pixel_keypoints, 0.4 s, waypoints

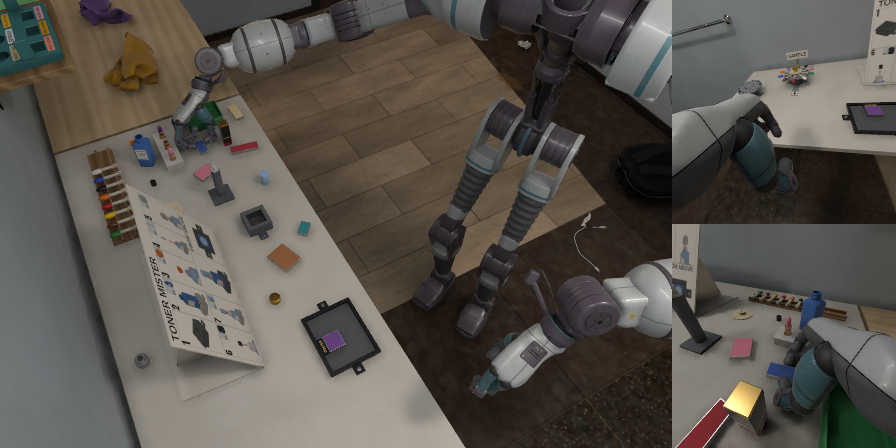R -412 -235 1605, 23 86 47, -85 41 -34, 10, tips 24 36 134, 26 79 135, 9 54 93. L 300 297 1075, -29 41 86, 59 -64 50, 26, tips 24 -26 133, 25 -90 135, 9 -54 93. Base. Camera 1166, 1 -59 -81

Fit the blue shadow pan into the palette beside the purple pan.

R350327500367382499361385501t500502499i500495499m500500496 L680698500651700502639729499t500500500i500500500m500500500 B500500500
